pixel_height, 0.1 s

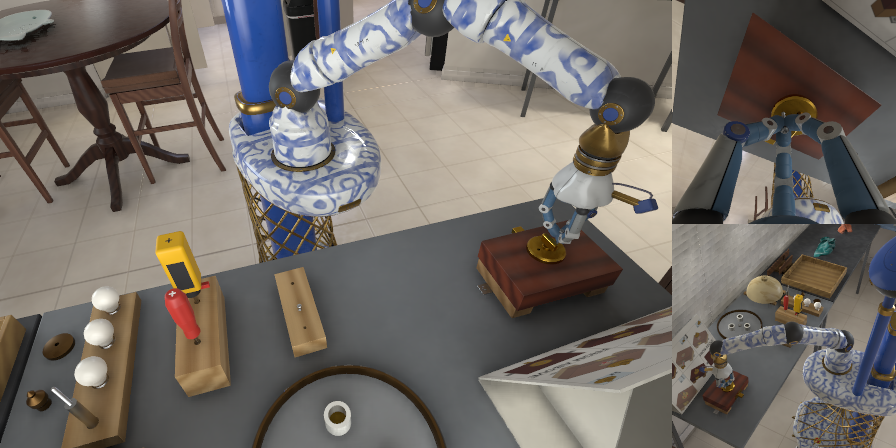R 383 531 529, 0 100 2, -96 0 -27, 0, tips 0 -7 145, 7 4 145, -6 3 145. Base. Camera 649, -4 68 74, 100 5 0

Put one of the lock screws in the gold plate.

R560232119t500509495i490494493m510495494 B500500500
